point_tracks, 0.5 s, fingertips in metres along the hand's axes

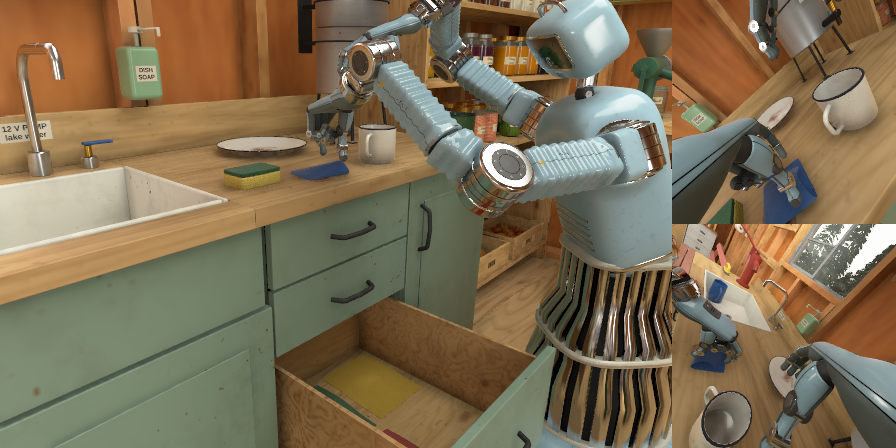R 87 -345 1136, 0 95 32, -100 1 -3, 108, tips 16 23 126, 25 155 127, 7 155 127, -11 156 122, -28 156 103. L -6 -155 1028, 0 95 32, 54 28 -80, 33, tips 17 -49 128, 16 -128 128, 7 -70 81, -9 -63 71, -21 -60 63. Camera 1113, 0 -95 -32
0: (373.6, 20.7, 1.097)
1: (399.4, 75.9, 1.137)
2: (345.0, 76.0, 1.134)
3 thumb: (0.016, 0.023, 0.126)
4 index: (0.025, 0.155, 0.127)
5 middle: (0.007, 0.155, 0.127)
6 ring: (-0.011, 0.156, 0.122)
7 little: (-0.028, 0.156, 0.103)
10: (332.0, 91.6, 0.989)
11: (338.7, 151.9, 1.007)
12: (325.4, 148.1, 1.049)
13 thumb: (0.017, -0.049, 0.128)
14 index: (0.016, -0.128, 0.128)
15 middle: (0.007, -0.070, 0.081)
16 ring: (-0.009, -0.063, 0.071)
17 little: (-0.021, -0.060, 0.063)

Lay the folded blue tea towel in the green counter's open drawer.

0: (373.6, 20.7, 1.097)
1: (399.4, 76.0, 1.137)
2: (345.0, 76.0, 1.134)
10: (321.1, 100.5, 1.028)
11: (336.6, 155.1, 1.015)
12: (323.5, 158.3, 1.061)
13 thumb: (0.016, -0.049, 0.128)
15 middle: (0.007, -0.069, 0.081)
17 little: (-0.020, -0.060, 0.063)
